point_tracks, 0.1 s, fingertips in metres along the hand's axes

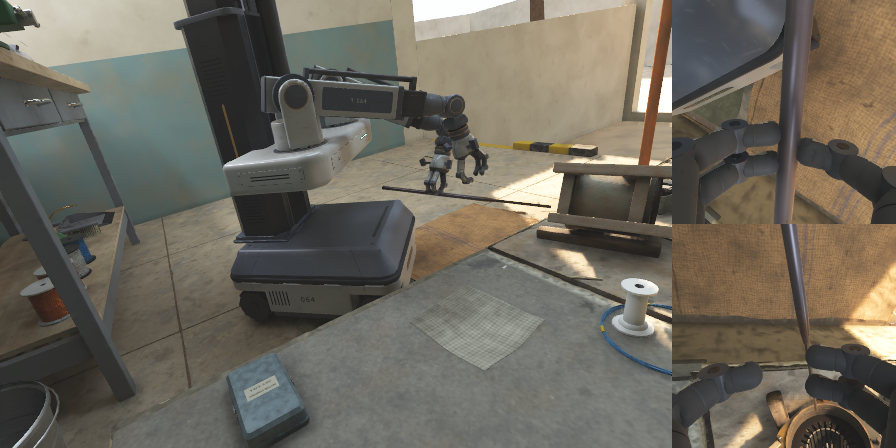R 445 -144 1146, 44 83 34, 72 -55 41, 29, tips 0 -23 130, 12 22 131, -12 22 130. L 363 -104 1321, -15 98 13, 68 1 73, 9, tips 0 16 129, 12 -10 131, -12 -10 130. Camera 537, -17 -91 -38
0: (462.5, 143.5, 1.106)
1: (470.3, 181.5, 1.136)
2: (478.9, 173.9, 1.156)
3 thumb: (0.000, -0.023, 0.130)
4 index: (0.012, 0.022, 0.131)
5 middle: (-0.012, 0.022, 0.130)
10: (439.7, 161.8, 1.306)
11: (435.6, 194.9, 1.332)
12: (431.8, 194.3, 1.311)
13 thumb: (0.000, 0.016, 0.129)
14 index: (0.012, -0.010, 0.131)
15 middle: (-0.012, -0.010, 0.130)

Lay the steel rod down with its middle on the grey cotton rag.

0: (466.3, 133.2, 1.052)
1: (472.4, 173.9, 1.083)
2: (482.3, 166.5, 1.101)
3 thumb: (0.000, -0.024, 0.130)
4 index: (0.012, 0.023, 0.130)
5 middle: (-0.012, 0.023, 0.130)
10: (440.8, 158.8, 1.307)
11: (436.1, 191.7, 1.333)
12: (433.2, 191.4, 1.319)
13 thumb: (0.000, 0.003, 0.120)
14 index: (0.012, 0.000, 0.125)
15 middle: (-0.012, 0.000, 0.124)
